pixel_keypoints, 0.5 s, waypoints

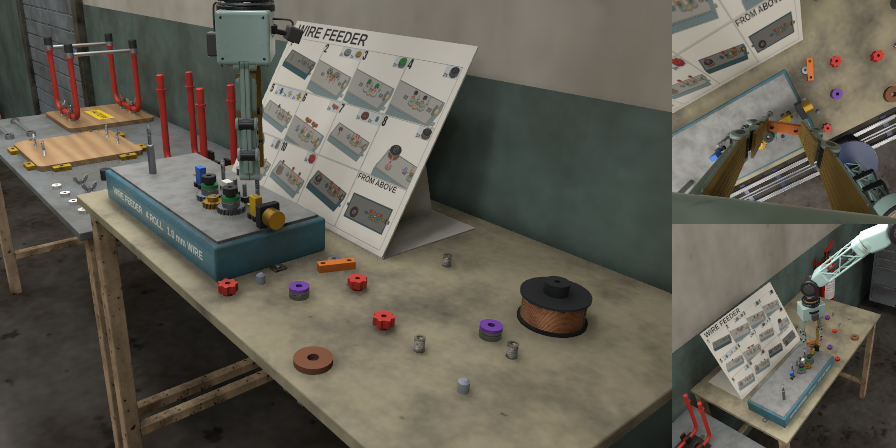R -141 -109 1078, -1 93 38, 2 38 -93, 63. Base. Camera 1308, 1 -92 -38

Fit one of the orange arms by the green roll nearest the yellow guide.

R412279541405376530424389551 B500500500
